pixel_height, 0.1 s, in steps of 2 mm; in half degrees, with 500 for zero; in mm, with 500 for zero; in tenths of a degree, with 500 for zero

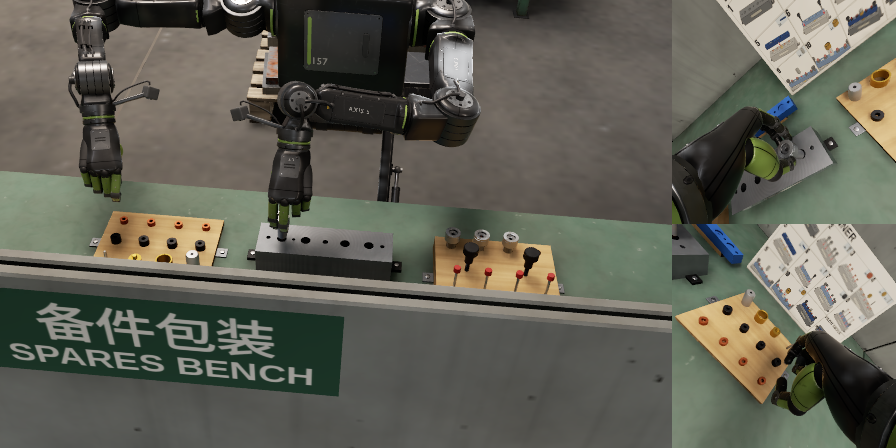R -390 977 1128, 0 100 0, 19 0 -98, 12, tips 17 28 106, 18 66 108, 6 43 74, -10 40 66, -22 39 60. L -64 953 1046, -1 99 11, 8 -10 99, 22, tips 15 -28 124, 24 -64 125, 6 -64 125, -10 -43 56, -21 -38 54. Base. Camera 1869, 3 68 73, 100 -4 0

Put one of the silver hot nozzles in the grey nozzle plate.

R116192446t500500500i500500500m500501500r500500500l501500499 L280218456503500500485t502474491i498516495m500513494r500500500l500500500 B500500500
